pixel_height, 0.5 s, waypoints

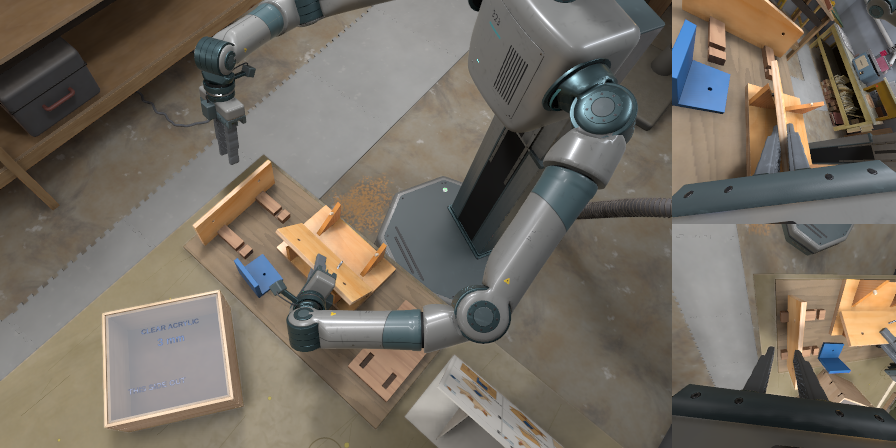R -249 1066 700, -2 94 -33, 62 -25 -75, 36. L -24 1159 449, 8 61 79, 50 -71 50, 11. Base. Camera 1254, 1 90 43, 100 -2 0

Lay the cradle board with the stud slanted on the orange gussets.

R235182156518484522500 L317266080500500499489 B500500500
